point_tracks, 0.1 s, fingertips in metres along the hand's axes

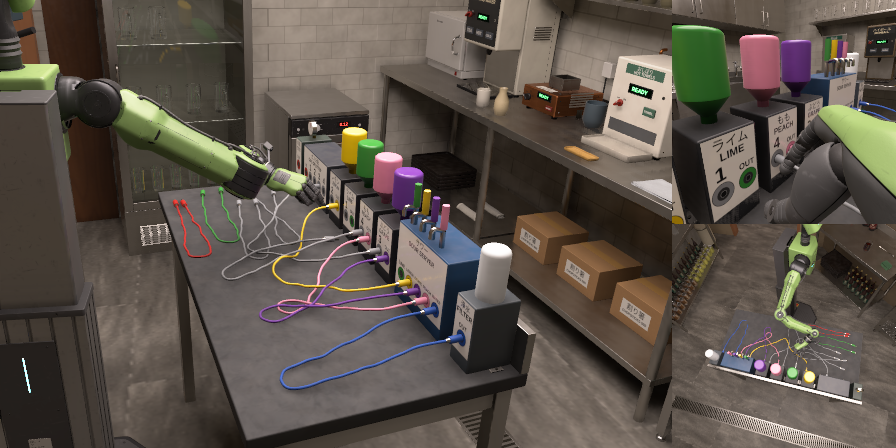R -58 -64 1814, 59 58 56, 66 5 -75, 18, tips 15 24 124, 15 69 125, 7 43 74, -10 40 66. Base. Camera 845, 4 -90 -42
0: (286.5, 172.5, 1.747)
1: (309.5, 199.6, 1.828)
2: (318.2, 199.9, 1.800)
3 thumb: (0.015, 0.024, 0.124)
4 index: (0.015, 0.069, 0.125)
5 middle: (0.007, 0.043, 0.074)
6 ring: (-0.010, 0.040, 0.066)
base: (0.000, 0.000, 0.000)

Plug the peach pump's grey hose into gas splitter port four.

0: (286.8, 173.4, 1.747)
1: (309.8, 200.2, 1.829)
2: (318.4, 200.8, 1.800)
3 thumb: (0.015, 0.025, 0.125)
base: (0.000, 0.000, 0.001)
